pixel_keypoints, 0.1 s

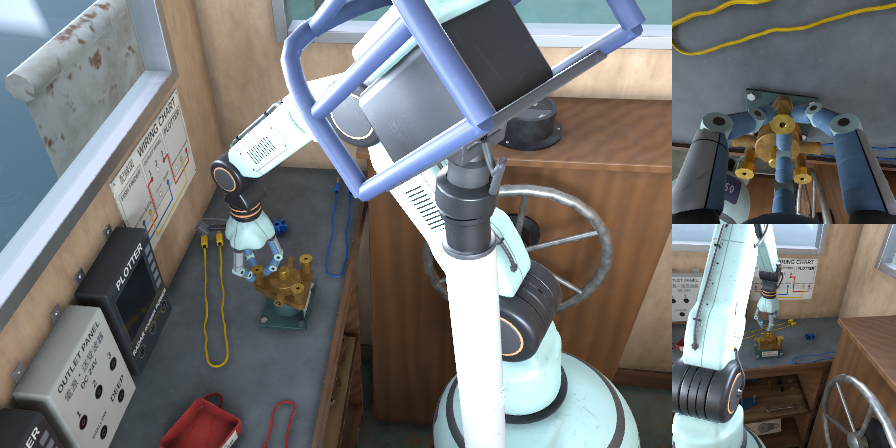R -160 92 1290, 5 76 65, 52 -58 63, 20, tips 0 -19 146, 15 8 146, -15 9 146. Base. Camera 1010, -5 -75 -66

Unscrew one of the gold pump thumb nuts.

R413499499421572501422559497t500511495i485492492m515492492 B500500500
